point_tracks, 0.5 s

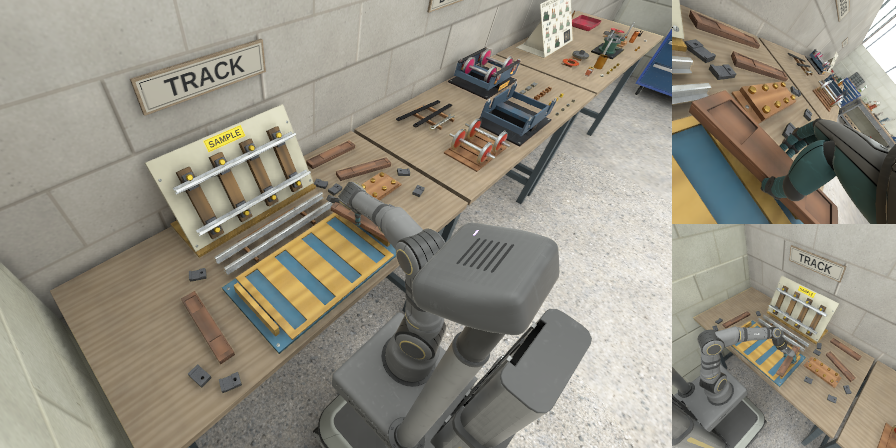R 87 -19 1223, -5 67 74, 58 -59 56, 36, tips 13 14 104, 17 63 105, 3 64 105. Base. Camera 969, 4 -67 -74
0: (365.7, 190.3, 1.134)
1: (357.1, 222.3, 1.207)
2: (366.4, 212.3, 1.239)
3: (0.013, 0.014, 0.104)
4: (0.017, 0.063, 0.105)
5: (0.003, 0.064, 0.105)
base: (0.000, 0.000, 0.000)

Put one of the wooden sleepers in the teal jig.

0: (357.5, 205.0, 1.136)
1: (349.8, 234.3, 1.214)
2: (358.6, 227.9, 1.235)
3: (0.015, 0.042, 0.096)
4: (0.017, 0.044, 0.100)
5: (0.003, 0.053, 0.102)
